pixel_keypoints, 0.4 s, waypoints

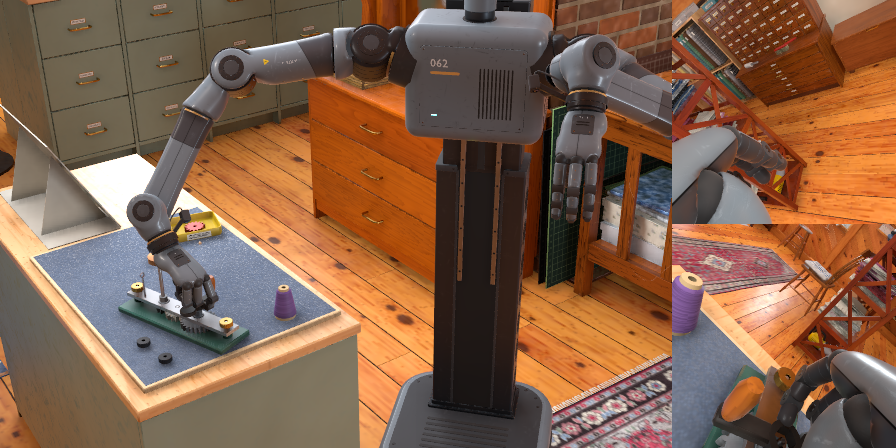R -286 172 1936, 6 90 44, 71 27 -65, 9, tips 17 27 108, 25 63 110, 6 44 64, -13 42 57. L 372 -45 1518, 4 89 45, 28 -45 85, 96, tips 17 13 122, 29 -106 123, 6 -107 125, -18 -107 121. Base. Camera 1094, -3 -89 -45

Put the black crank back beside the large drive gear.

R353550502358625500364630503t502512495i499485492m500500500r500501499 L735352499731434500727479499 B500500500
